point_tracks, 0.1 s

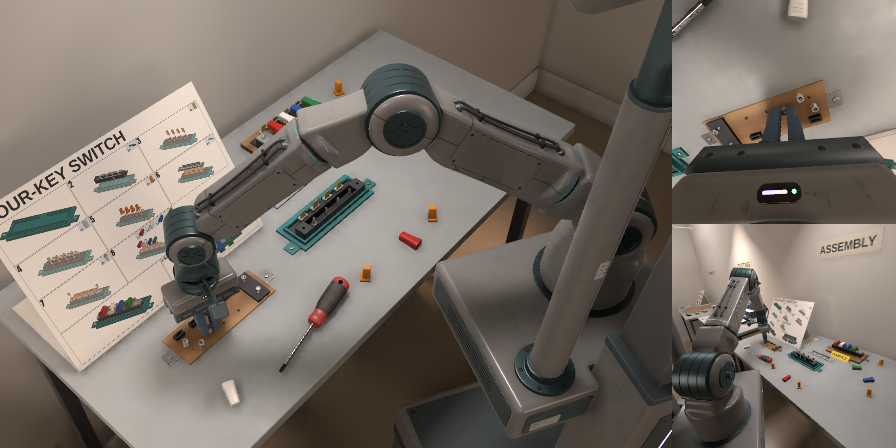R -212 166 1261, 0 67 74, -83 41 -38, 9. Base. Camera 1076, 1 -67 -75
0: (197.7, 278.9, 1.171)
1: (214.9, 319.3, 1.266)
2: (199.4, 327.3, 1.255)
base: (0.000, 0.000, 0.000)

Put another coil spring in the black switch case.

0: (197.5, 279.3, 1.171)
1: (214.2, 319.9, 1.266)
2: (199.7, 327.5, 1.255)
